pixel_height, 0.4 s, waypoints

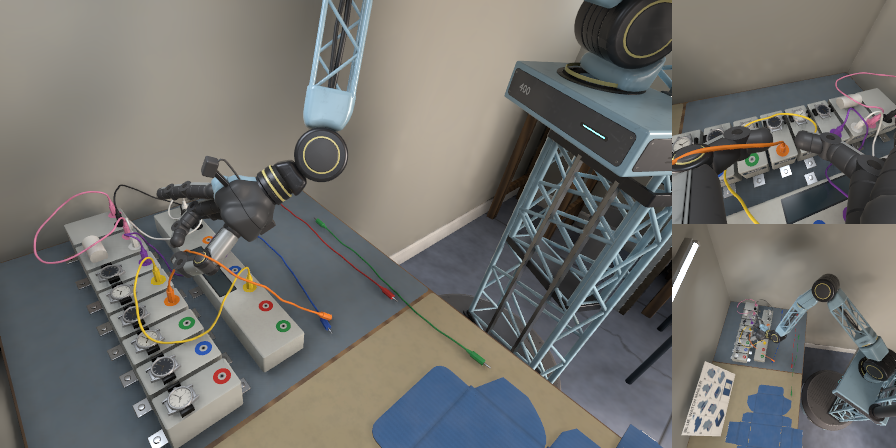R -215 440 466, -79 54 -31, -36 0 93, 23, tips 0 -24 158, 30 124 157, 0 22 160, -30 124 157. Base. Camera 612, 6 61 79, 100 -9 0

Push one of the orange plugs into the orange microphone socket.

R214211244492491468498t500501499i500500500m500499500r500500500 B500500500
